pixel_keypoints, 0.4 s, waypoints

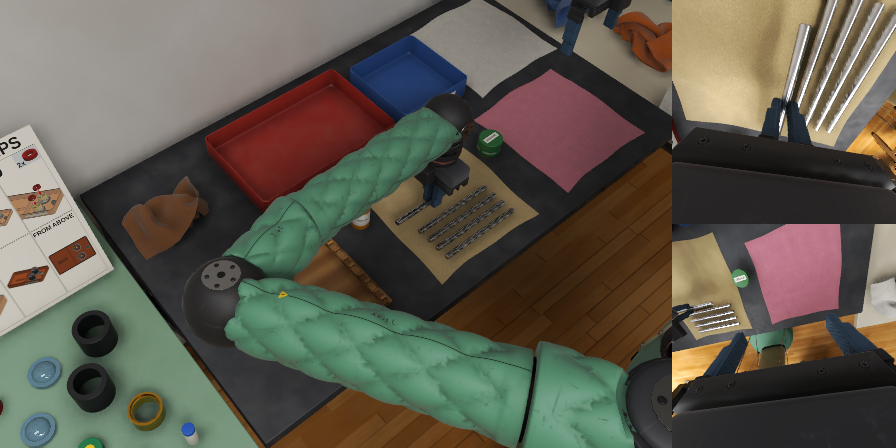R 456 -342 1244, 0 59 81, 78 -50 37, 110. L 186 -52 1328, 0 59 80, 62 63 -46, 11. Base. Camera 1091, 0 -59 -81

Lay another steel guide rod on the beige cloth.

R771136499 L617396527611462528604452524 B500500500
